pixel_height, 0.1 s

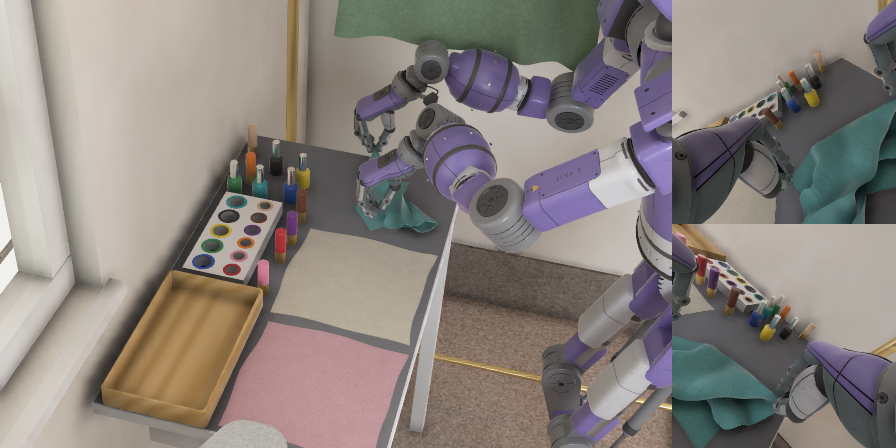R 127 1228 1771, 0 100 0, -100 0 1, 0, tips 16 34 124, 20 49 125, 4 47 125, -13 47 121. L 130 1231 1576, 1 100 1, 100 -1 0, 0, tips 14 -38 123, 21 -49 125, 4 -50 124, -12 -53 122. Base. Camera 1281, 3 63 78, 100 -4 0

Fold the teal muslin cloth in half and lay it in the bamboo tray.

R371145052500501500500t501510497i500493497m500496498r500500500 L378204050500496494525t501513502i501482501m500485501r500485500
